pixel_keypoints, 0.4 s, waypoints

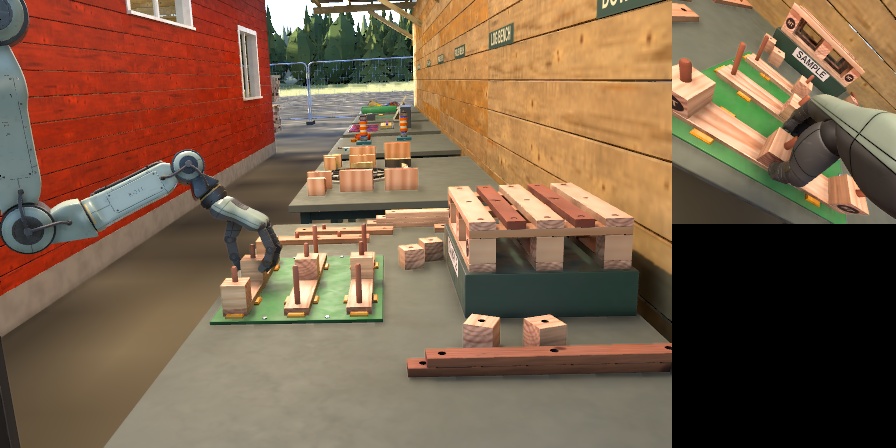R -191 89 1434, 6 97 22, 99 -4 -9, 48, tips 20 23 148, 27 90 150, 5 90 150, -16 83 146. Base. Camera 459, -5 -97 -22

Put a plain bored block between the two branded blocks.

R413464500400541500435539500t500491500i500509500m500510500r500512500 B500500500
